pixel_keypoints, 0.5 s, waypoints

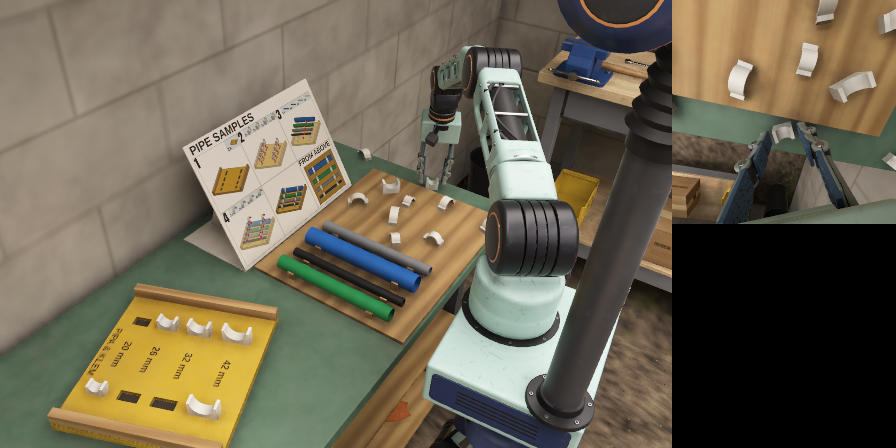R 253 -126 1654, -1 74 68, -99 -9 8, 45. Base. Camera 943, 2 -79 -61

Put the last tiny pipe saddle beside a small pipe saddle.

R601373502603430502587428501
